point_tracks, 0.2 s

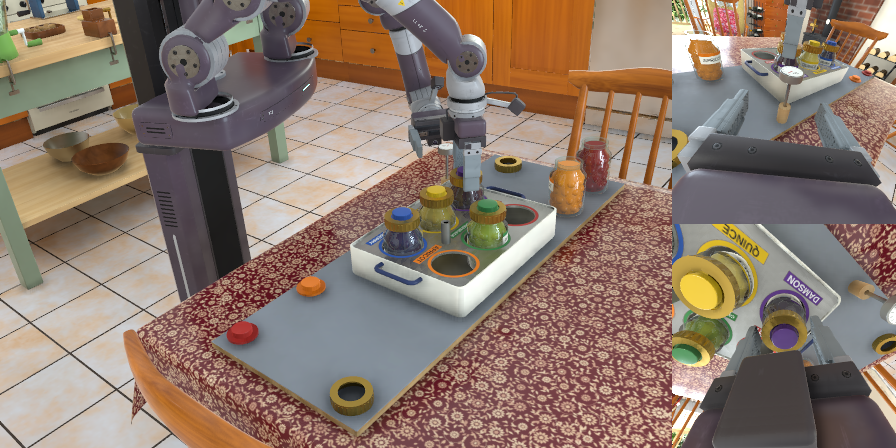R 244 -92 1233, 9 87 48, -5 -47 88, 72. L 233 -168 1423, 10 62 -78, -99 13 -3, 94. Base. Camera 660, -10 -87 -48
0: (465.6, 113.2, 1.175)
1: (470.8, 184.5, 1.192)
2: (459.6, 164.5, 1.273)
10: (430.3, 118.4, 1.517)
11: (416.3, 148.9, 1.422)
12: (468.1, 142.2, 1.425)
base: (0.000, 0.000, 0.000)

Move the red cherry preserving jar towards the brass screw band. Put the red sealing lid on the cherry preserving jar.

0: (465.4, 105.3, 1.167)
1: (470.5, 177.2, 1.184)
2: (459.4, 157.5, 1.265)
10: (431.8, 118.3, 1.517)
11: (418.9, 148.8, 1.421)
12: (470.5, 141.9, 1.426)
